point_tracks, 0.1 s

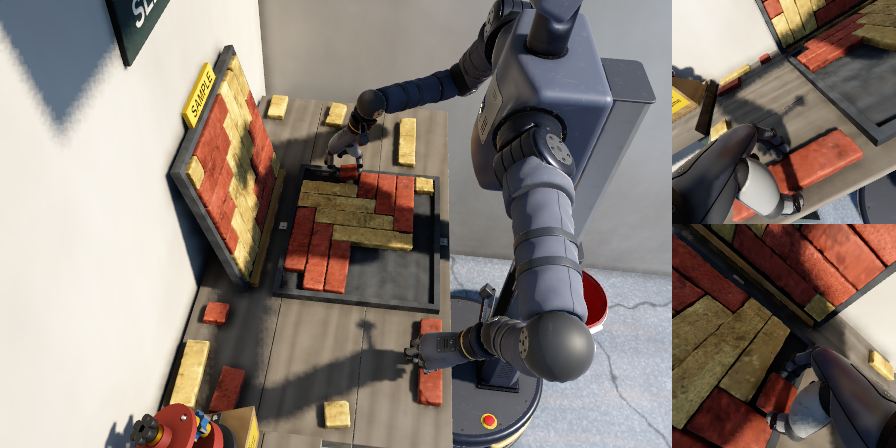R 34 -149 1643, 25 66 71, -96 8 26, 44, tips 15 18 124, 24 76 125, 7 77 125, -10 43 56, -22 42 51. L 208 286 1293, 2 51 86, 99 8 -7, 57, tips 15 -11 124, 24 -82 125, 6 -83 126, -10 -40 66, -21 -39 60. Base. Camera 1176, 2 -66 -75
0: (336.5, 135.3, 1.559)
1: (358.5, 167.5, 1.635)
2: (336.1, 169.9, 1.652)
3: (0.015, 0.018, 0.124)
4: (0.024, 0.076, 0.125)
5: (0.007, 0.077, 0.125)
6: (-0.010, 0.043, 0.056)
7: (-0.022, 0.042, 0.051)
10: (438.4, 335.9, 1.190)
11: (449.1, 357.1, 1.290)
12: (413.4, 353.6, 1.296)
13: (0.015, -0.011, 0.124)
14: (0.024, -0.082, 0.125)
15: (0.006, -0.083, 0.126)
16: (-0.010, -0.040, 0.066)
17: (-0.021, -0.039, 0.060)
base: (0.000, 0.000, 0.000)

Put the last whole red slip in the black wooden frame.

0: (336.0, 137.3, 1.561)
1: (355.3, 169.6, 1.639)
2: (338.2, 171.5, 1.652)
3: (0.019, 0.058, 0.110)
4: (0.021, 0.054, 0.119)
5: (0.006, 0.055, 0.118)
6: (-0.010, 0.042, 0.056)
7: (-0.021, 0.041, 0.051)
10: (437.2, 337.7, 1.196)
11: (448.0, 358.7, 1.296)
12: (412.5, 355.1, 1.302)
13: (0.015, -0.011, 0.125)
